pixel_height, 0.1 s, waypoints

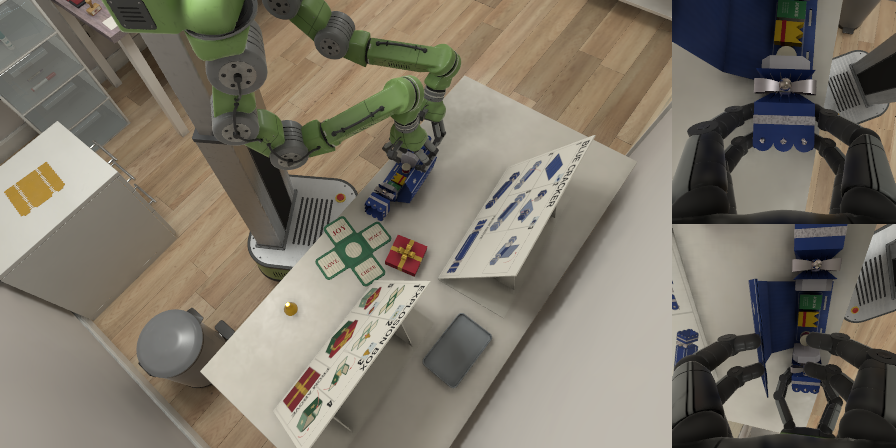R 114 1060 703, 13 99 -7, -84 15 53, 44, tips 18 -30 131, 18 30 131, -18 30 131, -18 -30 131. L 154 1149 827, -21 90 -39, -86 2 51, 52, tips 19 34 147, 18 -34 146, -18 -34 146, -18 34 146. Base. Camera 1183, -8 90 44, 100 9 0

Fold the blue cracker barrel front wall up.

R389154112499500500499t500501500i500500500m500500500r500501500 L419142032500499500485t500492498i499510498m499512498r499487498 B500500501
